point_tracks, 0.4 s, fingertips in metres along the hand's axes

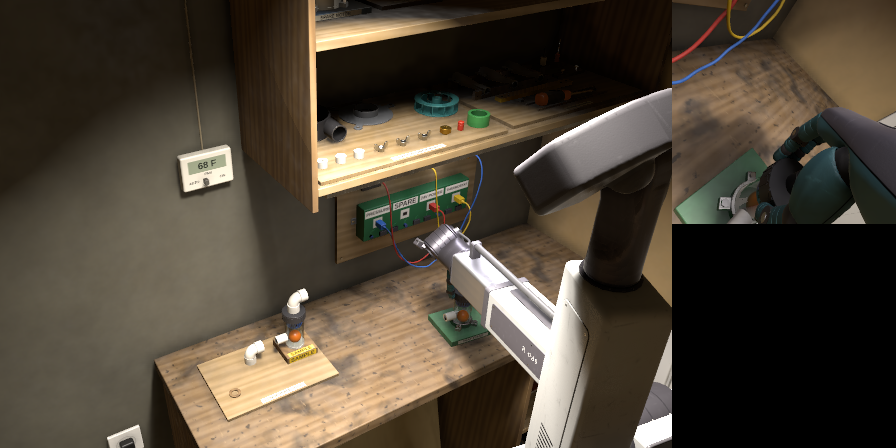R 325 168 1706, 1 85 53, 76 -35 55, 46, tips 16 14 122, 24 72 123, 7 78 123, -8 30 73, -17 31 65. Base. Camera 1160, 0 -85 -53
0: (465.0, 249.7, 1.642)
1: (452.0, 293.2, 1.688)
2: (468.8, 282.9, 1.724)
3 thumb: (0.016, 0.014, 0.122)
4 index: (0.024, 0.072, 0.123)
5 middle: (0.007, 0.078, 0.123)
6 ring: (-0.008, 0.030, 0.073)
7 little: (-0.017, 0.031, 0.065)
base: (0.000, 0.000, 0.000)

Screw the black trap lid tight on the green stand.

0: (464.9, 249.9, 1.643)
1: (453.8, 292.2, 1.693)
2: (466.9, 284.2, 1.721)
3 thumb: (0.015, 0.016, 0.122)
4 index: (0.023, 0.072, 0.123)
5 middle: (0.007, 0.073, 0.123)
6 ring: (-0.008, 0.030, 0.074)
7 little: (-0.017, 0.032, 0.067)
